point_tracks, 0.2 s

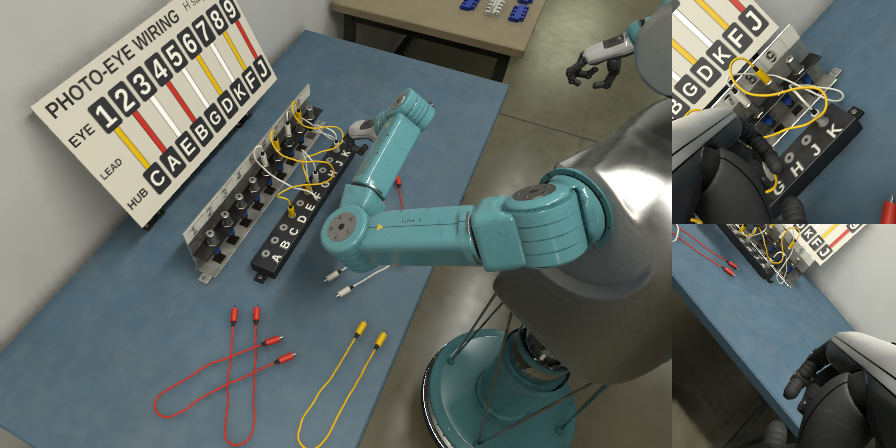R 601 -330 1136, 0 60 80, -97 -20 15, 14, tips 17 26 106, 17 67 108, 6 44 74. L 67 -154 1099, 2 59 81, 84 43 -33, 15, tips 18 -26 106, 18 -67 107, 6 -44 74. Base. Camera 909, 0 -60 -80
0: (606.8, 41.4, 1.040)
1: (591.3, 87.7, 1.134)
2: (576.5, 85.5, 1.139)
3: (0.017, 0.026, 0.106)
4: (0.017, 0.067, 0.108)
5: (0.006, 0.044, 0.074)
10: (365.7, 117.5, 1.002)
11: (370.3, 159.8, 1.094)
12: (357.5, 154.1, 1.105)
13: (0.018, -0.026, 0.106)
14: (0.018, -0.067, 0.107)
15: (0.006, -0.044, 0.074)
base: (0.000, 0.000, 0.000)

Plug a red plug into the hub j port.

0: (606.8, 41.4, 1.040)
1: (591.3, 87.7, 1.134)
2: (576.6, 85.5, 1.139)
5: (0.006, 0.043, 0.073)
10: (374.3, 129.3, 0.995)
11: (381.4, 163.1, 1.098)
12: (367.6, 159.2, 1.106)
15: (0.006, -0.043, 0.073)
